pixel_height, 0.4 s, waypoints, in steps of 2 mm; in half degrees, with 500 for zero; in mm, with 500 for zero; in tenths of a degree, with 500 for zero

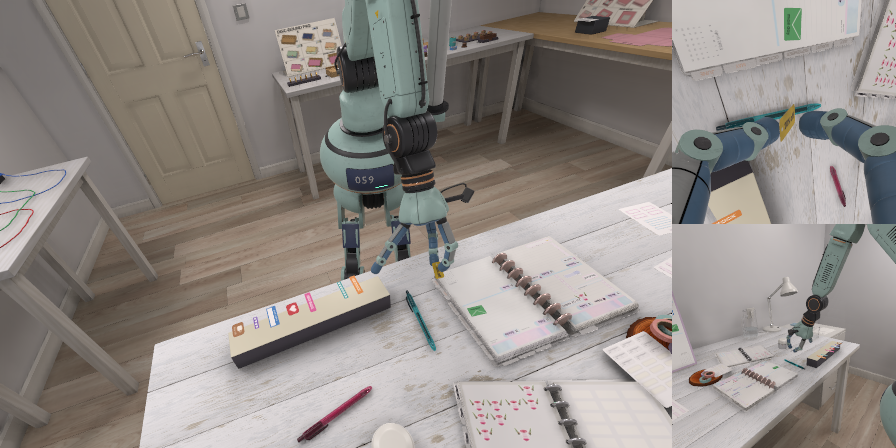R 124 483 457, 11 90 -42, -36 -35 -86, 81, tips 0 -12 147, 18 10 147, -98 56 127. Base. Camera 1353, -9 62 78, 99 14 0

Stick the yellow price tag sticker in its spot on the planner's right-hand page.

R481273429528540495501t500500500i499500500m501500501 B500500500
